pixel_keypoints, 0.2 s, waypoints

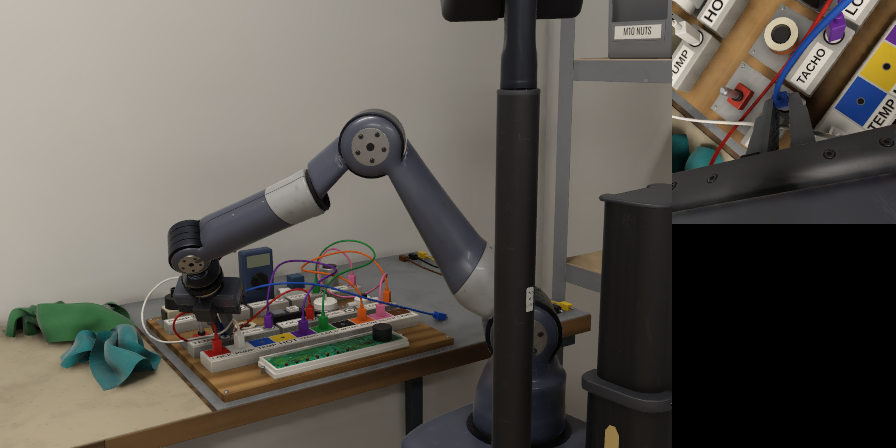R -205 185 1431, 13 66 74, 98 2 -19, 13. Base. Camera 547, -3 -98 -22

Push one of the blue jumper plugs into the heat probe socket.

R370595502382655500392656502 B500500500
